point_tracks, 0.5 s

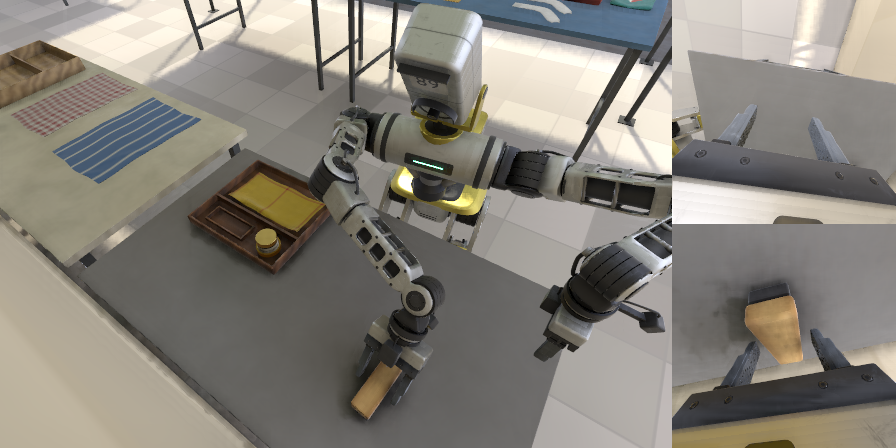R 82 307 702, -33 88 35, 77 47 -44, 72. L 382 199 647, 5 64 76, -64 61 -48, 73. Base. Camera 771, -4 -65 -76
0: (402.0, 334.2, 0.660)
1: (358.5, 366.8, 0.723)
2: (397.6, 398.2, 0.682)
10: (581.9, 303.0, 0.555)
11: (540.4, 355.5, 0.625)
12: (559.0, 316.2, 0.669)
base: (0.000, 0.000, 0.000)

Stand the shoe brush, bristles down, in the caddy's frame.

0: (401.3, 331.9, 0.657)
1: (372.3, 376.6, 0.704)
2: (381.1, 383.7, 0.694)
